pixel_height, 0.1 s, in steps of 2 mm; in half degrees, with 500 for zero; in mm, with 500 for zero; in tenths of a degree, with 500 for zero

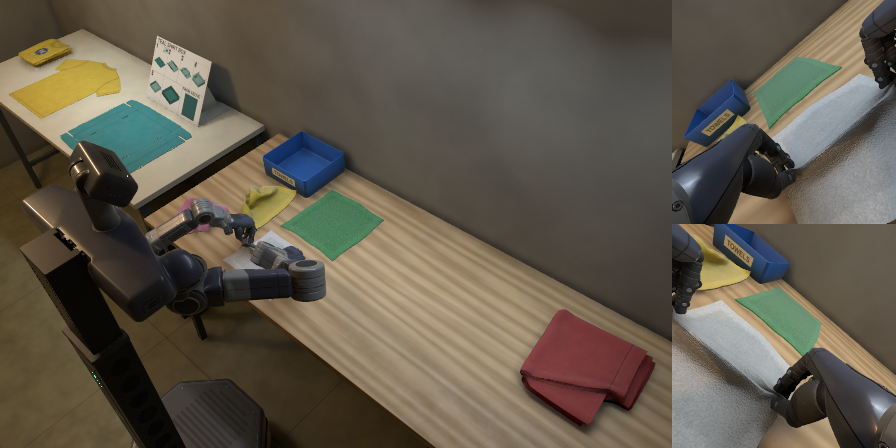R -241 1455 1292, -3 100 6, 58 -3 81, 2, tips 17 32 125, 22 50 126, 6 48 125, -13 47 122, -28 49 109. L -395 1456 1437, 6 100 -3, -78 3 -62, 1, tips 16 -36 125, 22 -52 126, 5 -52 124, -12 -47 122, -28 -49 110. Base. Camera 2305, -4 69 72, 100 6 0

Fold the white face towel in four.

R289266432502500499498t502533486i496481491m499492495r500501500l500500500 L247237433501500499499t503467485i497522490m500505497r500500500l500500500 B500500500
